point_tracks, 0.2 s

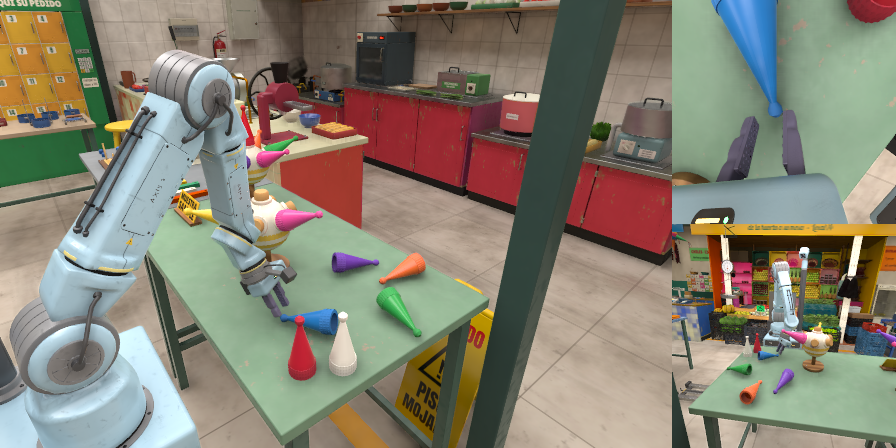R -131 192 888, 41 87 27, -32 42 -85, 30. Camera 1421, -1 -90 -44
0: (251.0, 263.6, 0.855)
1: (280.9, 302.5, 0.909)
2: (270.9, 315.9, 0.867)

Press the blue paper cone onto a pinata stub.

0: (255.1, 271.3, 0.861)
1: (284.6, 309.4, 0.915)
2: (274.9, 323.1, 0.873)
